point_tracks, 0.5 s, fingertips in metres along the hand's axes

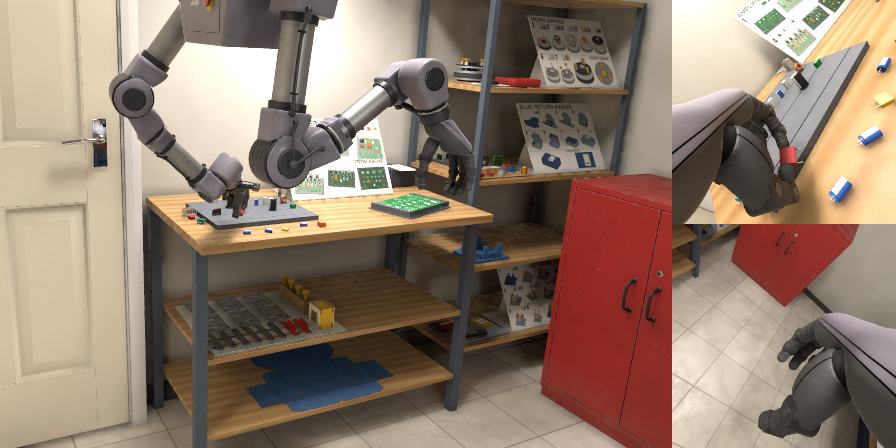R 206 -78 1351, -21 97 12, 84 11 54, 60, tips 15 9 125, 24 84 126, 5 84 125, -14 85 122, -36 84 110. L -281 -30 1931, -9 85 53, -10 52 -85, 7, tips 16 -30 108, 22 -60 110, 5 -44 68, -12 -41 60, -27 -39 54. Base. Camera 564, 6 -96 -27
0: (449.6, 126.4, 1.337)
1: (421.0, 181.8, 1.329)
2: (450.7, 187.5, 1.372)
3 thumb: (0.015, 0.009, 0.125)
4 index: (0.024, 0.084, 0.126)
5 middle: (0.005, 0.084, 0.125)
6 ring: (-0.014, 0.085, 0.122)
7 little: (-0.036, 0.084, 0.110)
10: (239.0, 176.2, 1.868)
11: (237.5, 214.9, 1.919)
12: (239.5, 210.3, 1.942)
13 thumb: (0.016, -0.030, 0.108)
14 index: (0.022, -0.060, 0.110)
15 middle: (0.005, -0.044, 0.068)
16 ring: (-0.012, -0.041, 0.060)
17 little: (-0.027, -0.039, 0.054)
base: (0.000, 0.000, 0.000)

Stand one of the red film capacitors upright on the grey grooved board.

0: (449.4, 126.5, 1.337)
1: (420.8, 181.8, 1.330)
2: (450.5, 187.5, 1.373)
6 ring: (-0.015, 0.086, 0.122)
10: (263.6, 174.4, 1.899)
11: (248.0, 196.5, 1.987)
12: (253.0, 193.9, 1.999)
13 thumb: (0.016, -0.034, 0.107)
14 index: (0.022, -0.056, 0.108)
15 middle: (0.005, -0.044, 0.067)
16 ring: (-0.011, -0.041, 0.060)
